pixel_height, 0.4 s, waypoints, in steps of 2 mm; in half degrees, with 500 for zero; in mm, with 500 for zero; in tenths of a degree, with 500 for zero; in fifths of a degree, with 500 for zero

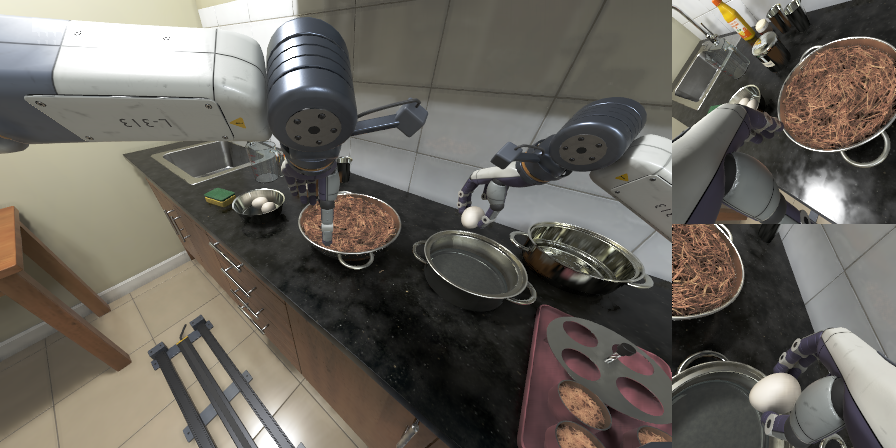R 301 278 401, 0 100 0, -18 0 98, 39, tips 16 20 124, 24 73 126, 6 75 125, -10 43 56, -22 42 51. L -24 219 314, 0 100 0, 17 0 -98, 96, tips 15 12 123, 21 -106 124, 4 -106 125, -13 -107 122, -28 -104 102. Base. Head -10 37. Camera 1299, 0 60 80, 100 0 0

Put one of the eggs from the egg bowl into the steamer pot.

R480239495499500500486t500511498i500495498m500493498r500500500l501499501 L321215540500500500500 B500500500
